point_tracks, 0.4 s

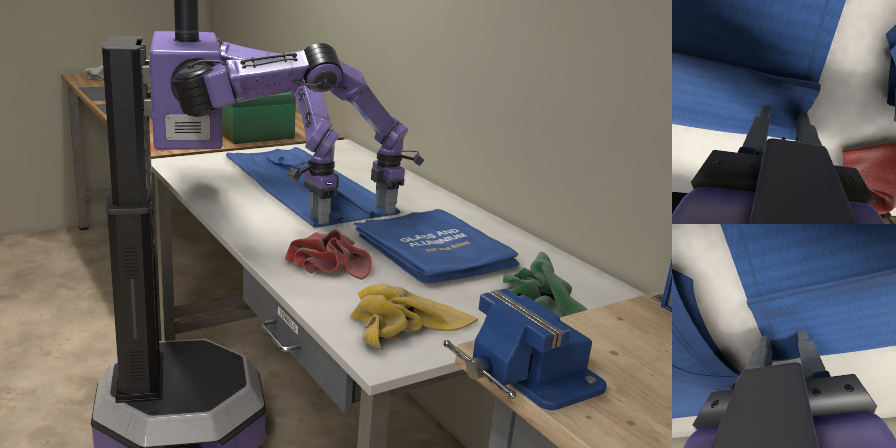R 138 -49 2110, -5 93 37, -47 -34 81, 39. L -44 -21 2014, -4 93 37, 48 34 -81, 39. Base. Camera 1546, 5 -93 -37
0: (387.8, 164.2, 2.066)
1: (390.2, 208.8, 2.086)
2: (379.0, 201.9, 2.134)
10: (320.0, 172.3, 1.970)
11: (323.5, 219.0, 1.991)
12: (313.3, 211.6, 2.038)
base: (0.000, 0.000, 0.000)

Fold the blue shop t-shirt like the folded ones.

0: (386.9, 165.3, 2.070)
1: (388.4, 209.3, 2.094)
2: (379.1, 203.5, 2.134)
10: (320.1, 173.3, 1.973)
11: (322.4, 219.3, 1.997)
12: (313.8, 212.9, 2.038)
